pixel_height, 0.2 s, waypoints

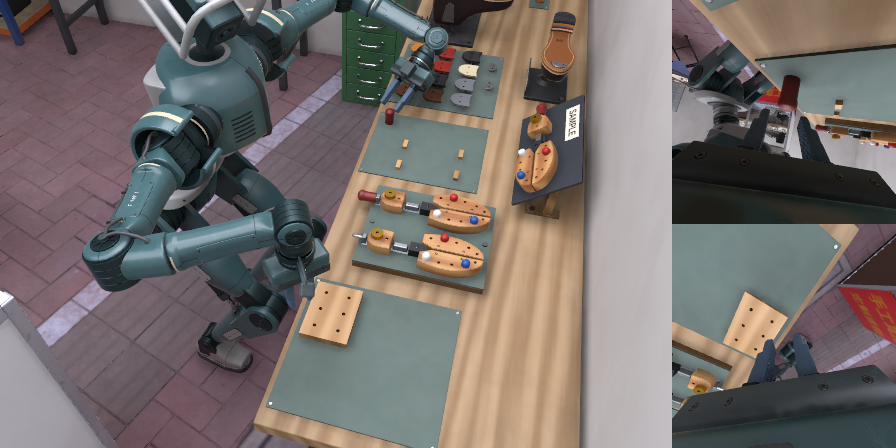R -75 928 657, 0 100 0, -88 0 -48, 26. L 147 995 1349, -59 58 -56, 69 0 -72, 40. Base. Camera 1058, 0 74 67, 100 1 0

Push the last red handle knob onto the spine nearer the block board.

R298296130 L390111034500500500500 B500500500
